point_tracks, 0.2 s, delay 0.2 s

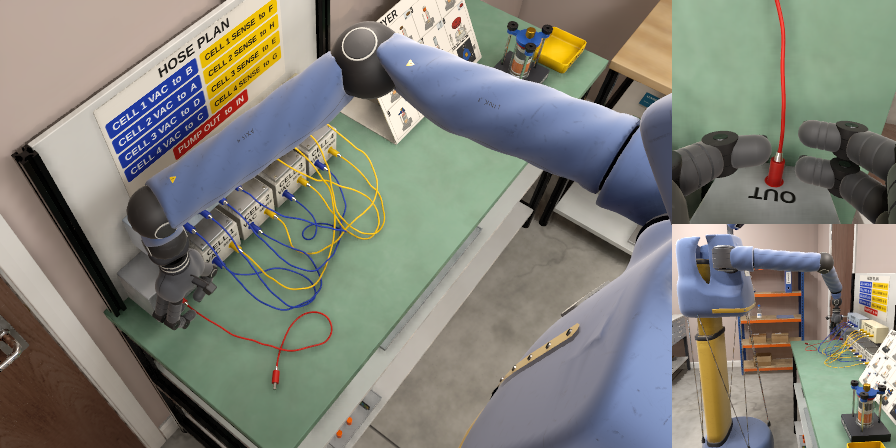R -302 172 1394, 1 56 83, -54 70 -46, 19, tips 0 -21 159, 15 20 160, -15 20 160. Base. Camera 1319, 0 -56 -83
0: (180.1, 276.6, 1.295)
1: (197.6, 297.7, 1.403)
2: (185.7, 311.6, 1.385)
3: (0.000, -0.021, 0.159)
4: (0.015, 0.020, 0.160)
5: (-0.015, 0.020, 0.160)
base: (0.000, 0.000, 0.000)

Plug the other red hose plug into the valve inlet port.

0: (200.4, 291.4, 1.266)
1: (213.2, 310.7, 1.376)
2: (208.8, 327.5, 1.355)
4: (0.015, 0.019, 0.160)
5: (-0.015, 0.019, 0.160)
